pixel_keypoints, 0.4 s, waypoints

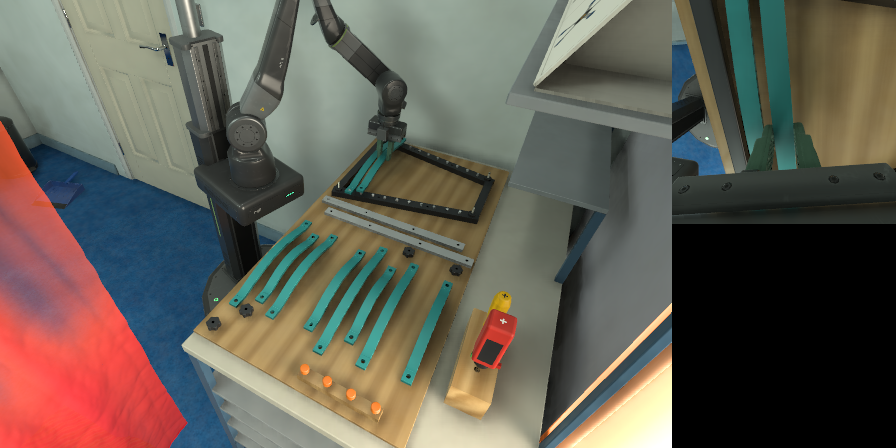R 158 -224 1257, -1 74 67, 88 33 -35, 21. Base. Camera 745, 1 -74 -67

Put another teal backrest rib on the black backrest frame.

R551348500544397497550399503 B500500500
